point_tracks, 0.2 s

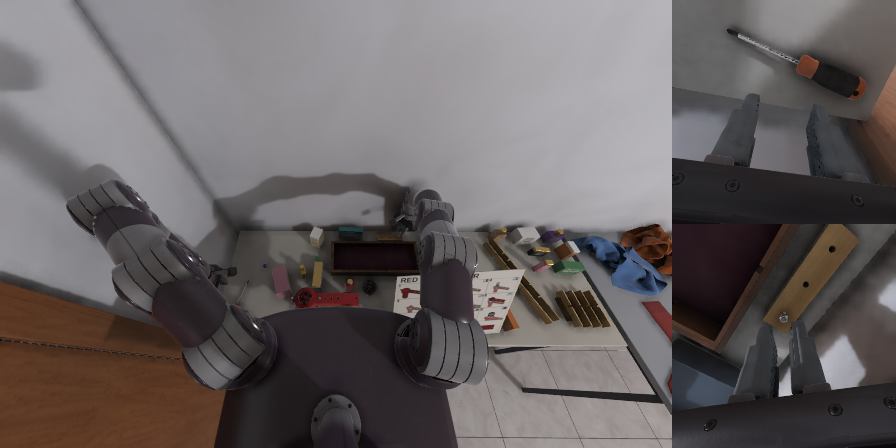R 298 28 1041, 0 56 83, -71 -59 40, 16. L -417 239 831, 0 56 83, 0 83 -56, 44. Base. Head 0 56. Camera 1720, 0 -56 -83
0: (407.3, 213.5, 0.942)
1: (403.7, 231.5, 1.034)
2: (397.2, 226.9, 1.048)
10: (204.7, 276.9, 0.731)
11: (217.9, 297.7, 0.813)
12: (222.7, 280.3, 0.849)
base: (0.000, 0.000, 0.000)
head: (-0.001, 0.978)

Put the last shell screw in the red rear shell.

0: (405.5, 217.9, 0.967)
1: (402.0, 235.0, 1.060)
2: (395.8, 230.3, 1.074)
10: (204.7, 276.9, 0.731)
11: (217.9, 297.6, 0.813)
12: (222.8, 280.2, 0.849)
